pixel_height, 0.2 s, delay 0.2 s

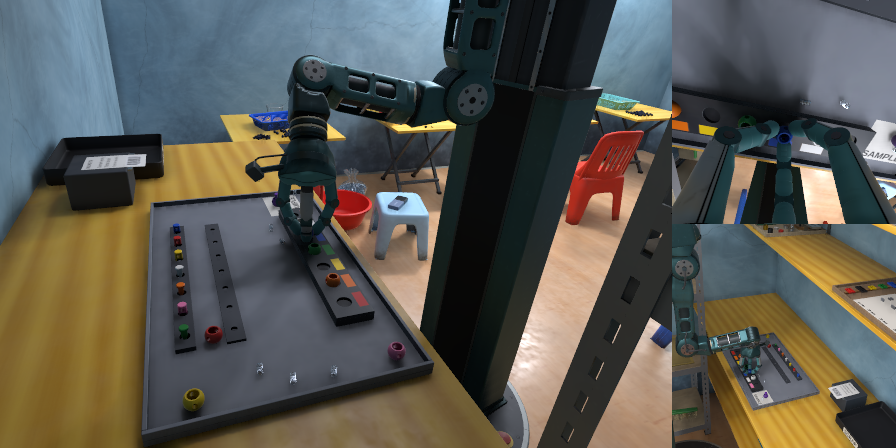R -33 353 656, 0 100 0, -4 0 100, 16, tips 0 -15 152, 14 8 152, -15 9 152. Base. Camera 394, 2 46 89, 100 -5 0

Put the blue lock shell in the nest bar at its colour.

R306229039500500500502t500499500i501500500m499501500 B500500500
